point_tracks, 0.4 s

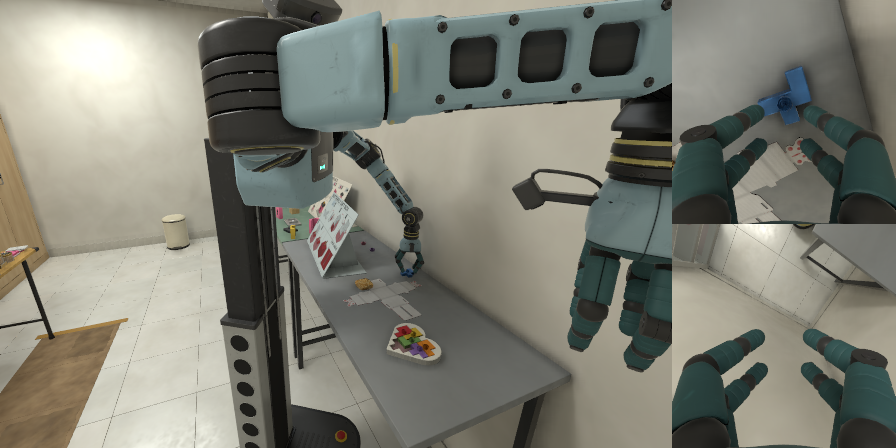R 241 93 270, 1 95 32, 61 -26 75, 34, tips 19 -25 131, 19 25 131, -19 25 131, -19 -24 131. L 298 180 1250, 0 95 32, 99 3 -10, 35, tips 18 25 131, 19 -26 131, -19 -25 131, -19 24 131. Base. Camera 615, 0 -95 -32
0: (648.9, 195.9, 0.232)
1: (607.3, 344.3, 0.250)
2: (604.1, 313.1, 0.290)
3: (0.019, -0.025, 0.131)
4: (0.019, 0.025, 0.131)
5: (-0.019, 0.025, 0.131)
6: (-0.019, -0.024, 0.131)
10: (409.7, 239.6, 1.211)
11: (414.3, 267.0, 1.247)
12: (400.8, 266.4, 1.253)
13: (0.018, 0.025, 0.131)
14: (0.019, -0.026, 0.131)
15: (-0.019, -0.025, 0.131)
16: (-0.019, 0.024, 0.131)
base: (0.000, 0.000, 0.000)

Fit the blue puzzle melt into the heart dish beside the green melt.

0: (649.2, 196.0, 0.232)
1: (607.4, 344.6, 0.250)
2: (604.2, 313.0, 0.290)
6: (-0.019, -0.025, 0.130)
10: (409.4, 242.9, 1.217)
11: (412.2, 270.0, 1.254)
12: (402.4, 269.6, 1.258)
13: (0.018, 0.016, 0.131)
14: (0.019, -0.019, 0.131)
15: (-0.019, -0.018, 0.131)
16: (-0.019, 0.016, 0.131)
